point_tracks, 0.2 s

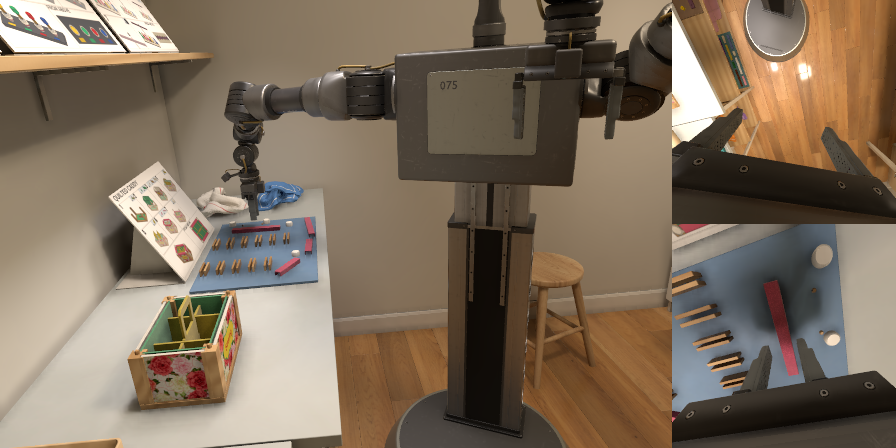R -277 -32 1631, 8 94 34, 0 -34 94, 36. L 332 -138 704, 7 94 34, 91 8 -41, 110. Base. Camera 576, -8 -94 -34
0: (248.9, 179.4, 1.590)
1: (252.3, 216.2, 1.605)
2: (255.0, 210.9, 1.657)
10: (568.9, 42.0, 0.662)
11: (612.0, 128.9, 0.677)
12: (514.3, 129.2, 0.730)
base: (0.000, 0.000, 0.000)

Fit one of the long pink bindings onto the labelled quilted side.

0: (248.7, 180.4, 1.591)
1: (252.2, 217.2, 1.606)
2: (254.8, 211.8, 1.659)
10: (569.1, 42.3, 0.662)
11: (612.3, 129.3, 0.676)
12: (514.4, 129.6, 0.729)
